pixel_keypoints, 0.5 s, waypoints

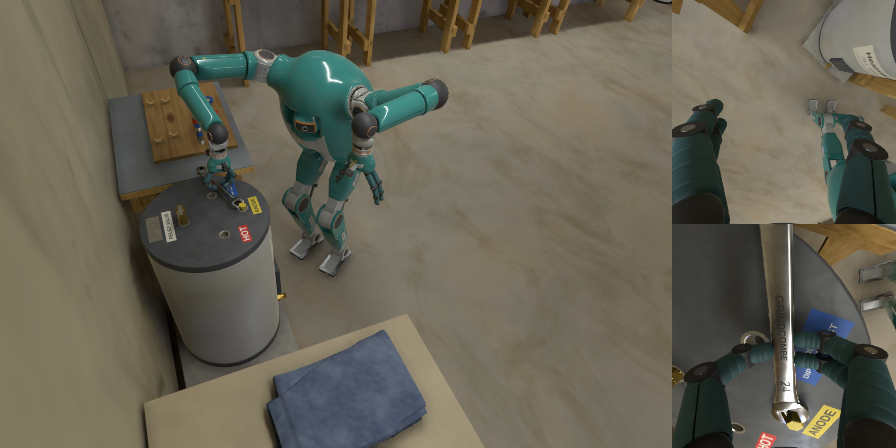R -440 -138 1746, -15 73 67, 73 -37 57, 18, tips 0 -19 131, 12 17 131, -12 17 130. L 70 -109 1443, -3 69 73, -83 -43 37, 126, tips 0 75 145, 12 -74 147, -12 -74 147. Base. Camera 2001, 3 -69 -73

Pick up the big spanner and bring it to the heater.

R385406498383447500388444495t500514489i500491496m500488493 L524401500 B500500500
